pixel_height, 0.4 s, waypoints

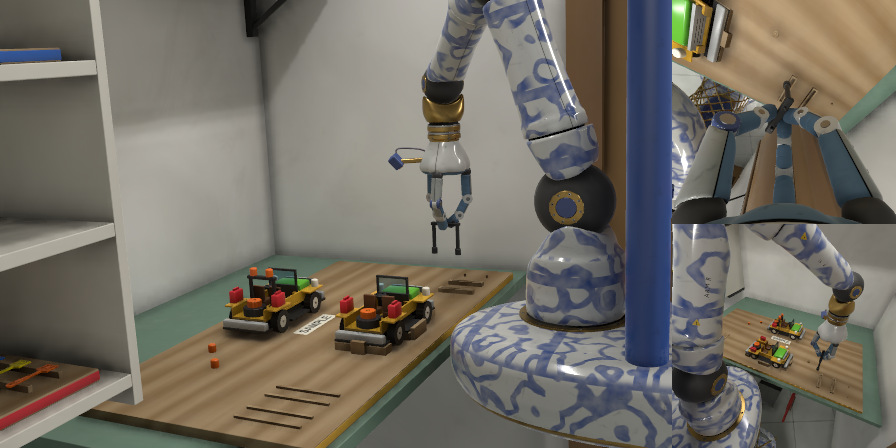R 186 314 1550, -1 100 1, 47 0 88, 5, tips 0 -18 147, 6 4 146, -6 4 146. Base. Camera 471, -1 20 98, 100 6 0

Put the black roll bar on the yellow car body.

R409226174499501500495t500511495i487492491m513492491 B500500500
